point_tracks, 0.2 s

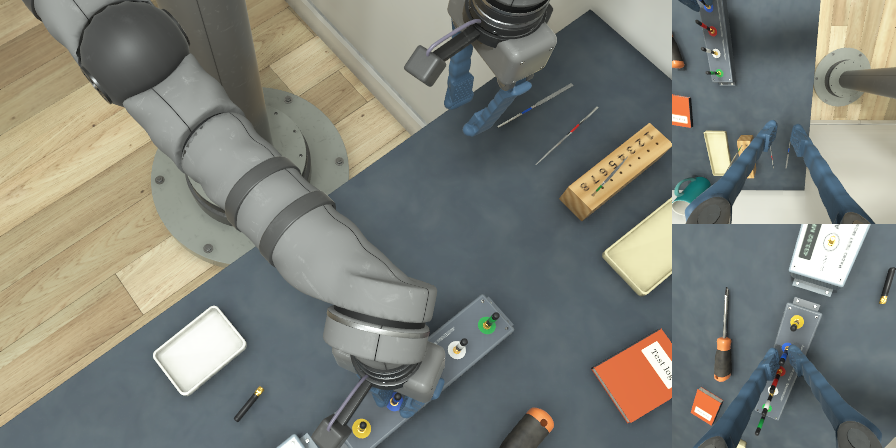R 70 196 733, 14 50 86, -89 -32 33, 14. L 145 -126 700, 0 37 93, -48 -81 33, 22. Camera 821, 0 -37 -93
0: (389.3, 362.2, 0.630)
1: (409.9, 401.4, 0.727)
2: (382.6, 389.4, 0.739)
10: (493.6, 37.2, 0.589)
11: (457.9, 93.3, 0.707)
12: (479.0, 122.4, 0.694)

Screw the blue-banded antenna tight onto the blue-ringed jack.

0: (387.9, 363.1, 0.633)
1: (409.4, 392.2, 0.735)
2: (380.7, 399.2, 0.736)
10: (493.7, 37.1, 0.589)
11: (458.0, 93.2, 0.707)
12: (479.1, 122.3, 0.694)
